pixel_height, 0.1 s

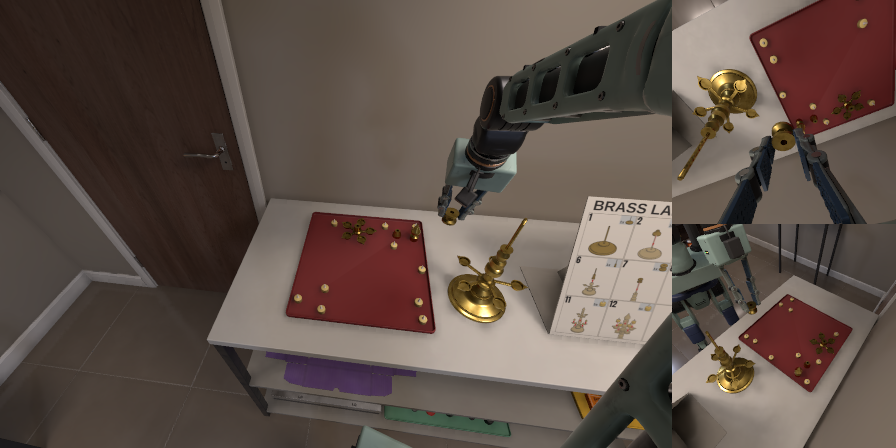R 256 412 466, 9 94 33, -96 -1 27, 30. Camera 727, 0 70 71, 100 0 0

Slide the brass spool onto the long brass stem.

R480201340500501499470
